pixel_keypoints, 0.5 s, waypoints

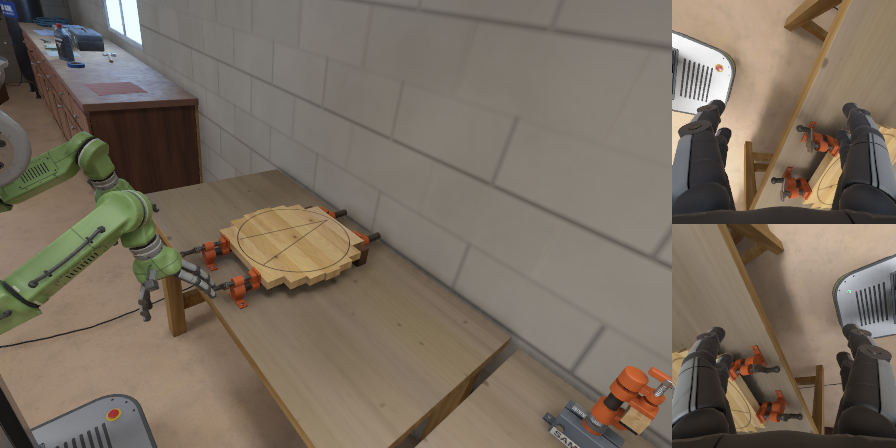R -361 174 857, 17 79 59, -94 32 -16, 126, tips 18 -74 147, 18 74 147, -18 74 147, -18 -74 147. L -602 -5 1091, 2 68 73, 50 -64 59, 126, tips 19 74 147, 18 -74 147, -18 -74 147, -18 74 147. Base. Camera 807, 13 -85 -52

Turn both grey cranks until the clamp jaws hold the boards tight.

done
